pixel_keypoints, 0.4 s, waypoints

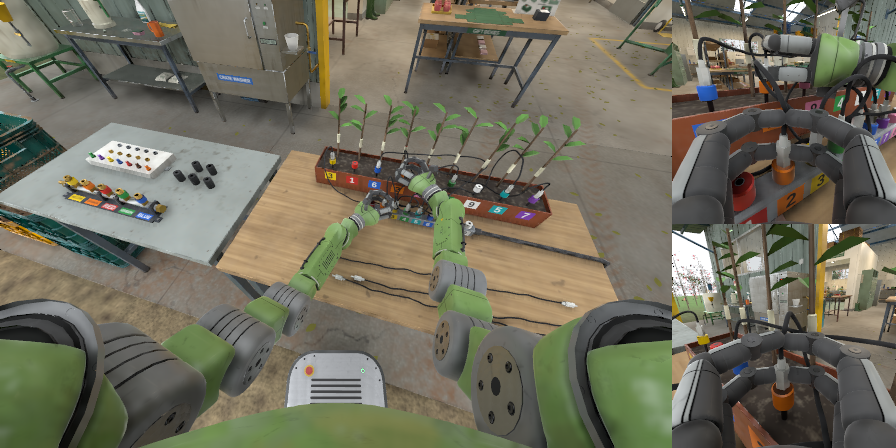R 260 -233 853, -43 -77 47, 90 -34 27, 0, tips 22 -6 129, 18 6 132, -18 10 130, -18 -13 130. L 194 -99 846, 74 -57 36, 67 62 -41, 0, tips 19 7 131, 18 -6 131, -18 -11 129, -18 11 128. Base. Head 0 55. Camera 1521, 0 -58 -82

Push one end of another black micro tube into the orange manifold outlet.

R584448522563418522567415522t496525477i500461458m500463464r500539464 L527489511551466513547461513t500475477i500535462m500534468r500467471 B500500500
